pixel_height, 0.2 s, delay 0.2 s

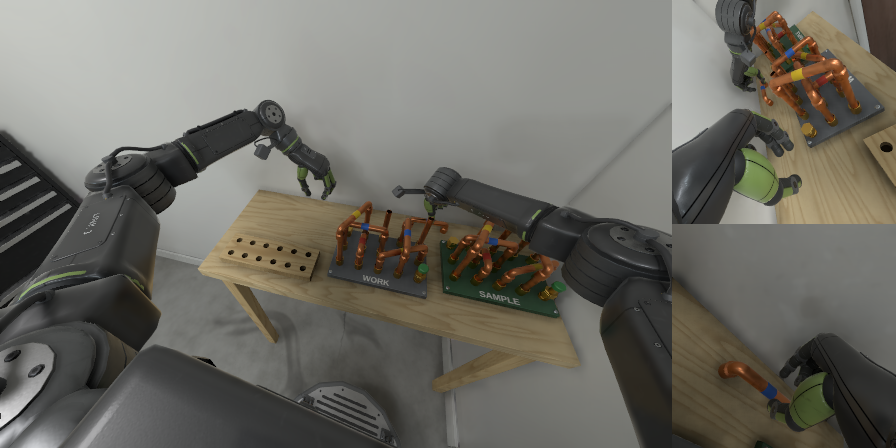R 304 510 503, 25 97 -6, 23 0 97, 17, tips 15 24 124, 15 69 125, 7 44 74, -10 40 66, -21 39 60. L -56 414 499, 1 100 0, -99 1 15, 30, tips 15 -24 125, 24 -69 125, 6 -70 126, -10 -40 66, -21 -39 60. Base. Camera 556, 0 74 67, 100 0 0

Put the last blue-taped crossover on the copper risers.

R430215043501500500499t500500500i500500500m500500499r500500499l500500500 L315192143500500500501t500500500i500500500m500500500r500500500l500500500 B500500500
